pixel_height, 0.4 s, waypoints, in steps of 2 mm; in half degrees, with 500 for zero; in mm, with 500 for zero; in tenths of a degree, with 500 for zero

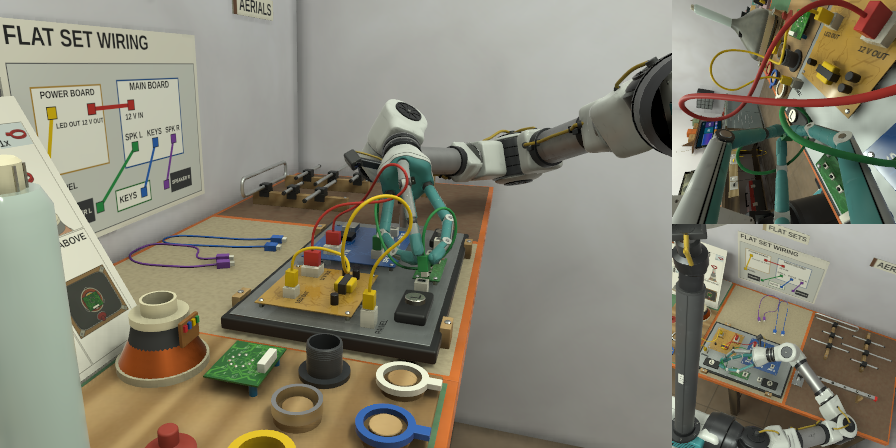R 104 223 624, 0 41 -91, 27 88 40, 7, tips 0 -6 200, 5 6 199, -16 5 205. Base. Camera 1042, 0 29 96, 100 -1 0

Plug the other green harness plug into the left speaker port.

R417252409500500500493t500502500i490499497m513495496 B500500500
